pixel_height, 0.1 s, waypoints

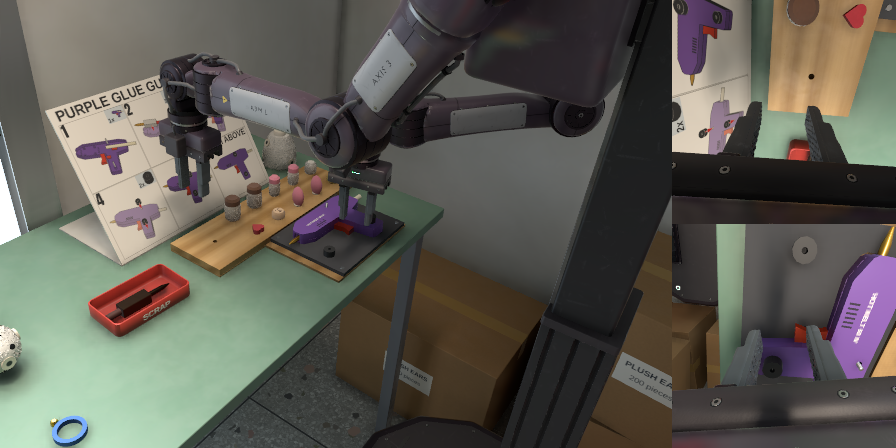R 80 634 1001, 0 100 0, -93 0 37, 40. L -228 573 979, 0 100 0, 82 0 -57, 40. Base. Camera 705, 3 55 84, 100 -6 0

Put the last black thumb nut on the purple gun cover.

R349217072499424500500 L193184132500500501500 B500500500
